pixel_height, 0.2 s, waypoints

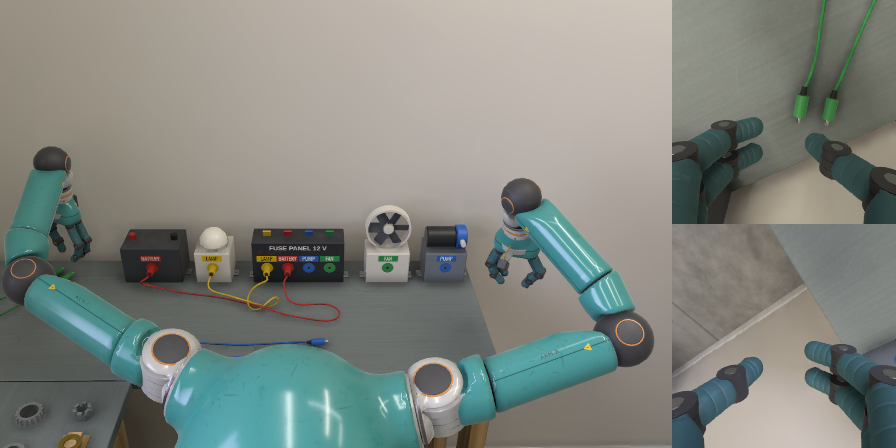R 385 767 1103, 15 95 26, -86 0 52, 32, tips 0 -25 145, 12 24 147, -12 24 146. L -618 814 1266, -6 100 7, -89 -9 45, 32, tips 0 25 145, 12 -24 146, -12 -24 147. Base. Camera 905, 1 50 86, 100 -1 0

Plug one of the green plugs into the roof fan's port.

R513277138500500500501t500499500i500501500m500500500 L062256069492503494501t500500500i500499500m500500500 B500500500
